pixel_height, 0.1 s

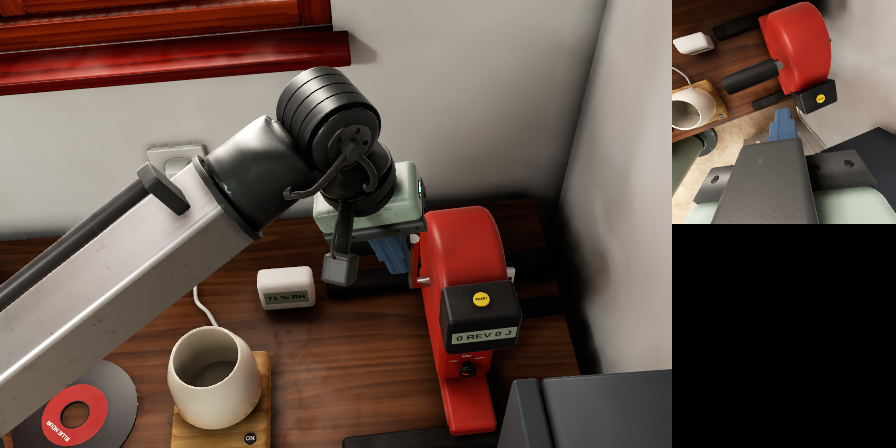R 17 636 461, 25 97 7, 97 -24 -6, 0. Camera 972, -6 78 62, 100 7 0

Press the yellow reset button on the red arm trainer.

R419259332514540500500
